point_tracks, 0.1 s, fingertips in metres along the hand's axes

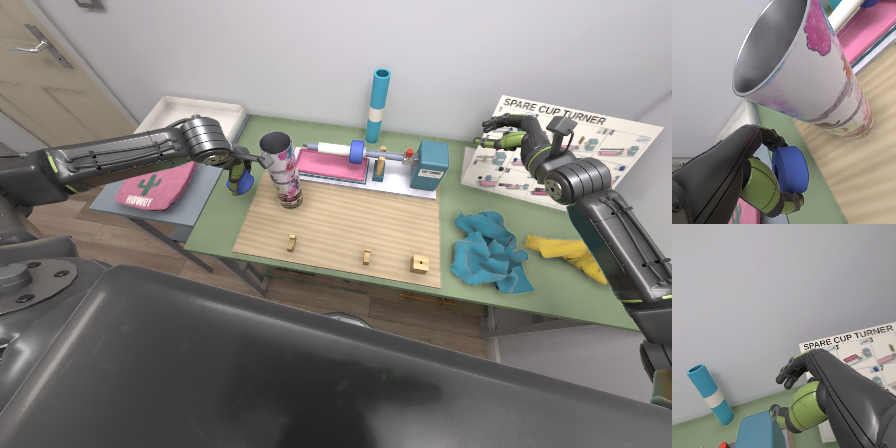R 349 -213 576, -58 -27 77, 61 -77 19, 29, tips 15 25 125, 24 68 126, 6 69 125, -10 41 66, -21 39 59. L -255 -114 649, -26 57 78, -8 79 -60, 61, tips 16 -9 125, 24 -86 126, 7 -84 125, -10 -43 56, -22 -42 50. Base. Head 14 62. Camera 1399, 0 -47 -88
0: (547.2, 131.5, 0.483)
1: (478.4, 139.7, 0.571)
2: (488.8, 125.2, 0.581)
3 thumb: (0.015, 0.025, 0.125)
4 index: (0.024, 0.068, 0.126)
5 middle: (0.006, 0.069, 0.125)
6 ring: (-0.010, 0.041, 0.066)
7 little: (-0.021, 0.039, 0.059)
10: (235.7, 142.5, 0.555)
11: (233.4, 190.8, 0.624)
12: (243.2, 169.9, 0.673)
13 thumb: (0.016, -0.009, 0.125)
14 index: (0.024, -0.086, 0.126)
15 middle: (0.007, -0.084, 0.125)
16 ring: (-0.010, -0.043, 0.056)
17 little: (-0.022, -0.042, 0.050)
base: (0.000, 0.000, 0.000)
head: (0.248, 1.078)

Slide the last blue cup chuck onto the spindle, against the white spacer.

0: (547.2, 131.5, 0.483)
1: (478.4, 139.7, 0.571)
2: (488.8, 125.3, 0.581)
7 little: (-0.021, 0.039, 0.060)
10: (232.1, 129.9, 0.563)
11: (238.5, 179.0, 0.636)
12: (245.2, 163.0, 0.677)
13 thumb: (0.017, -0.037, 0.120)
14 index: (0.023, -0.072, 0.124)
15 middle: (0.006, -0.071, 0.123)
17 little: (-0.021, -0.042, 0.050)
head: (0.248, 1.076)
